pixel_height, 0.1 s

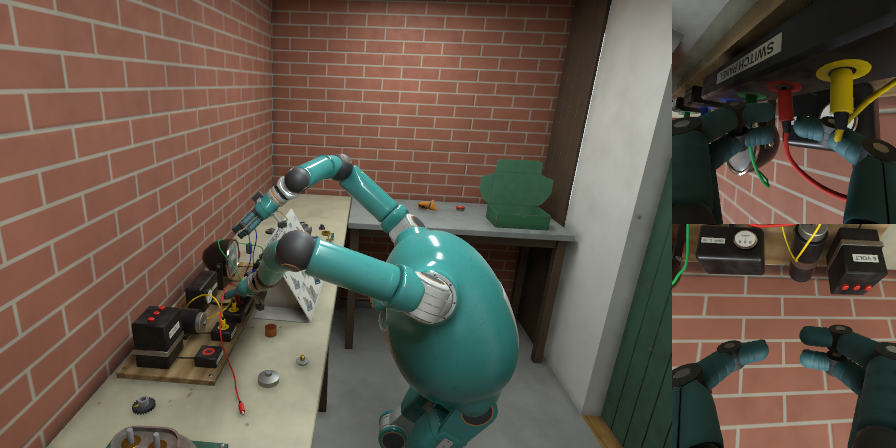R -275 424 1211, -74 67 -2, 4 1 -100, 26, tips 0 -22 130, 12 21 131, -12 21 131. L -301 673 1295, -54 58 61, -75 0 -66, 16, tips 0 17 129, 12 -16 130, -12 -16 131. Base. Camera 752, 1 31 95, 100 -4 0

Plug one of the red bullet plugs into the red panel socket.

R236230328500500500499t500500500i500500500m500501500 L236293077500500500491t500495500i500505500m500505500
